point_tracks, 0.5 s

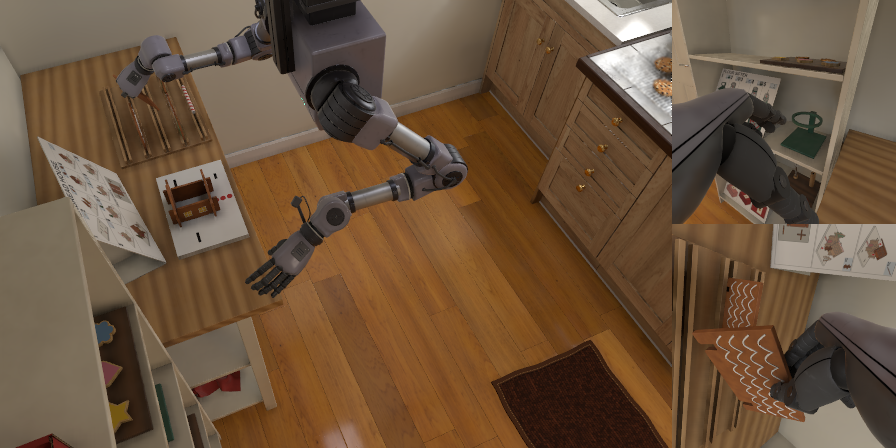R -669 -446 1838, -46 -13 88, -51 85 -14, 2, tips 15 39 124, 21 56 125, 5 55 126, -12 43 56, -28 40 51. L -181 107 1381, -69 40 61, 30 -60 74, 96, tips 15 12 123, 26 -105 124, 5 -106 125, -16 -106 122, -40 -102 103. Base. Camera 1425, -1 -58 -81
0: (136.7, 83.7, 1.733)
1: (133.2, 84.4, 1.840)
2: (129.5, 89.8, 1.837)
3: (0.015, 0.039, 0.124)
4: (0.021, 0.056, 0.125)
5: (0.005, 0.055, 0.126)
6: (-0.012, 0.043, 0.056)
7: (-0.028, 0.040, 0.051)
10: (292.7, 247.8, 1.308)
11: (270.6, 251.2, 1.424)
12: (251.9, 282.1, 1.338)
13: (0.015, 0.012, 0.123)
14: (0.026, -0.105, 0.124)
15: (0.005, -0.106, 0.125)
16: (-0.016, -0.106, 0.122)
17: (-0.040, -0.102, 0.103)
base: (0.000, 0.000, 0.000)

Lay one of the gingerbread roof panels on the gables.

0: (149.7, 91.8, 1.676)
1: (139.1, 91.5, 1.773)
2: (137.7, 97.9, 1.773)
3: (0.017, 0.056, 0.118)
4: (0.020, 0.047, 0.123)
5: (0.005, 0.047, 0.121)
7: (-0.027, 0.040, 0.051)
10: (292.6, 247.8, 1.308)
11: (270.6, 251.2, 1.424)
12: (251.8, 282.1, 1.338)
